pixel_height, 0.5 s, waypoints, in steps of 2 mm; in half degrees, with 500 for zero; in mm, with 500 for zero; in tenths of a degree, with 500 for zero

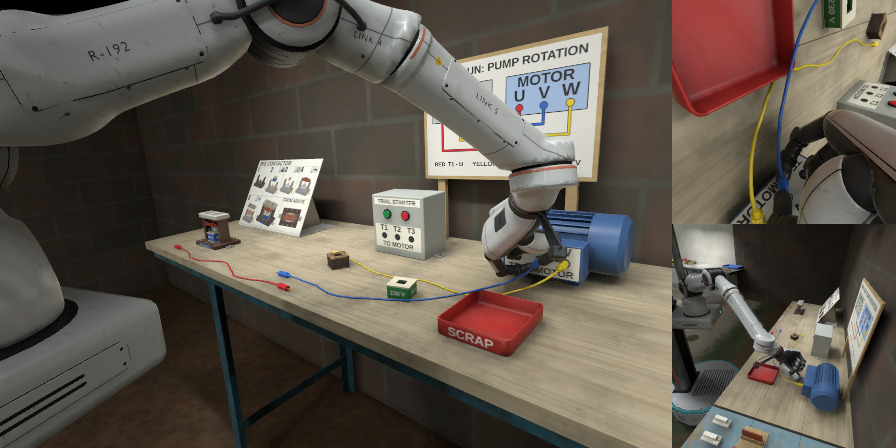R 393 279 718, 73 57 38, -64 40 66, 0, tips 25 52 153, 33 79 155, 9 64 89, -14 60 79, -31 60 72. Base. Camera 1111, -2 22 97, 100 8 0

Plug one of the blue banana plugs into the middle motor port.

R538263415500499500503t500497500i500503500m500500500r500500500l501500500 B501500501
